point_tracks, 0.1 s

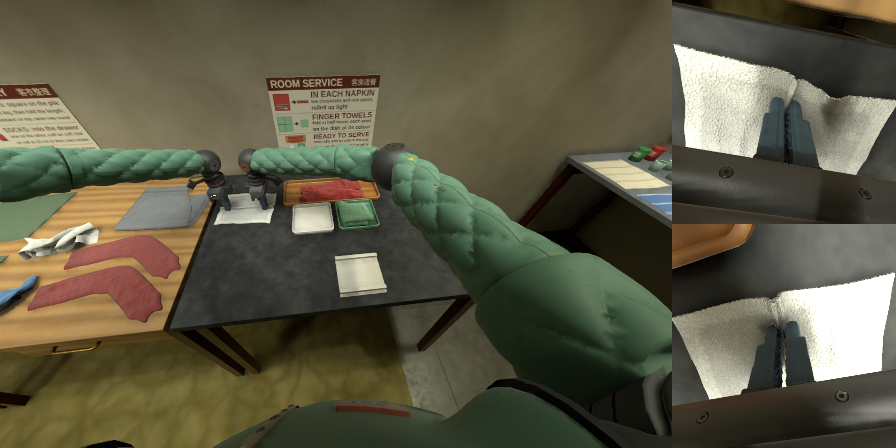R -297 -76 936, -1 69 72, 6 72 -69, 5. L -447 -70 929, 0 69 73, -6 -73 68, 3. Base. Head -7 46. Camera 1441, 0 -69 -72
0: (256.8, 181.1, 0.849)
1: (264.3, 202.8, 0.944)
2: (263.4, 206.9, 0.927)
10: (215.8, 182.4, 0.842)
11: (227.8, 204.2, 0.937)
12: (226.4, 208.0, 0.921)
base: (0.000, 0.000, 0.000)
head: (-0.122, 0.800)

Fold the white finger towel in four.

0: (256.9, 180.8, 0.848)
1: (264.5, 202.5, 0.944)
2: (263.5, 206.8, 0.926)
10: (215.6, 182.2, 0.841)
11: (227.5, 204.3, 0.935)
12: (226.2, 207.6, 0.922)
head: (-0.123, 0.800)
